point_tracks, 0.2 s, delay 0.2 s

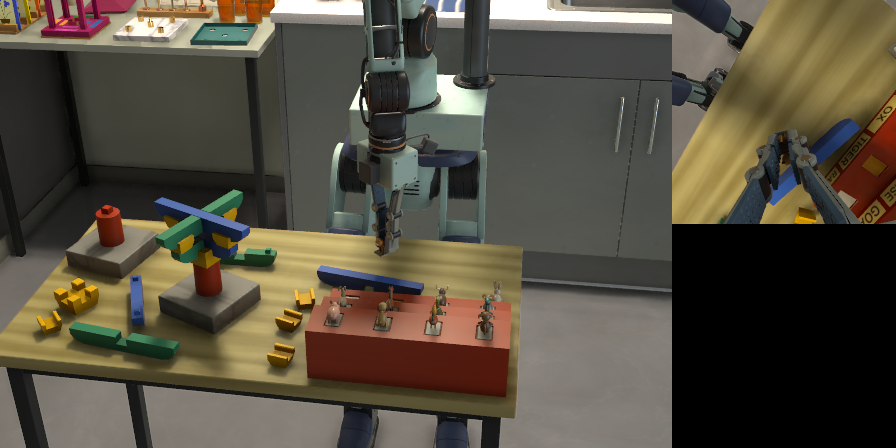R 92 26 1700, 3 87 49, 62 37 -69, 12. Base. Camera 927, -3 -87 -49
0: (386.1, 177.4, 1.641)
1: (380.3, 233.9, 1.711)
2: (392.0, 240.7, 1.689)
base: (0.000, 0.000, 0.000)

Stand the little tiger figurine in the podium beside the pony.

0: (400.8, 180.7, 1.606)
1: (399.8, 238.9, 1.674)
2: (401.0, 244.6, 1.657)
